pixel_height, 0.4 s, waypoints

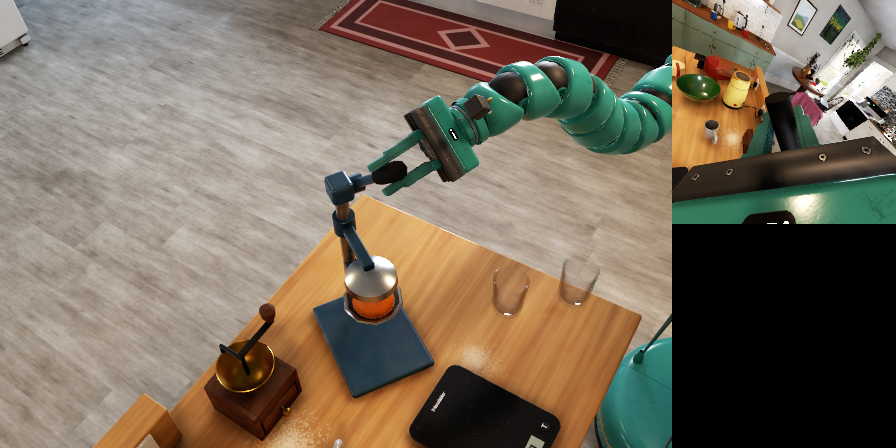R 7 647 656, -86 20 -48, -47 -70 55, 28. Camera 1142, -7 75 66, 100 9 0

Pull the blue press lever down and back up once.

R346111547453500475491
